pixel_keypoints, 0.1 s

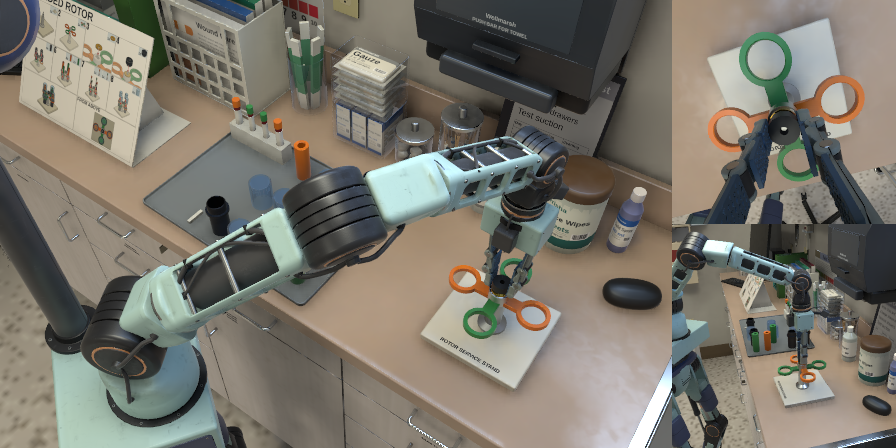R 280 93 1142, 3 66 75, 78 45 -42, 29. Base. Camera 1077, -3 -66 -75

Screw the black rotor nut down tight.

R677514500657568503672597499 B500500500
